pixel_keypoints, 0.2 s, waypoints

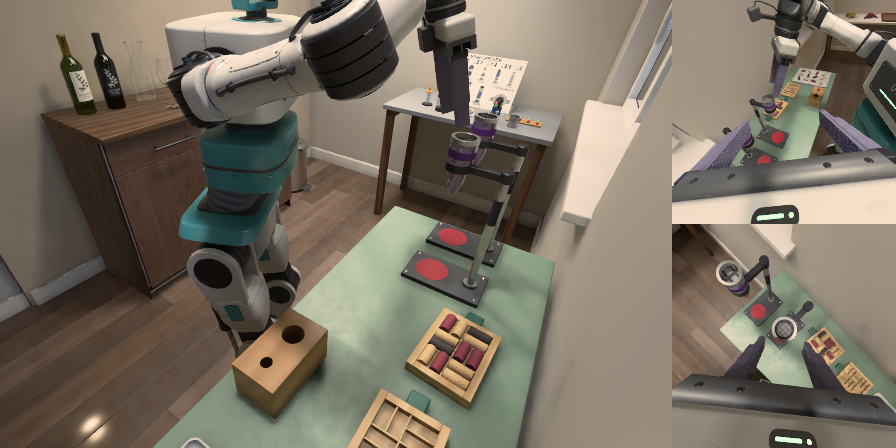R 222 -209 673, 27 78 57, 8 57 -82, 70. L 212 -420 811, -8 93 -37, -100 -10 -2, 128. Base. Camera 1390, 5 -82 -57

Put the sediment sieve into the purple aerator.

R590210469592306473607328470 L591167500 B500500500
